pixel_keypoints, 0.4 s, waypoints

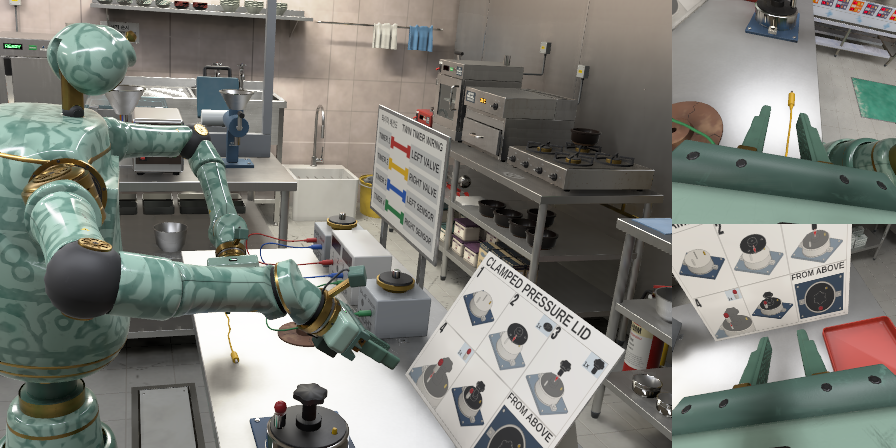R 77 203 1117, 75 52 40, 28 31 -91, 34. L -208 175 1522, 20 75 -63, -97 6 -24, 34. Base. Camera 708, 7 -95 -29

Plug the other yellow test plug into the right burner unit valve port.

R490638500542680500554704500 L384562488377632490403630492
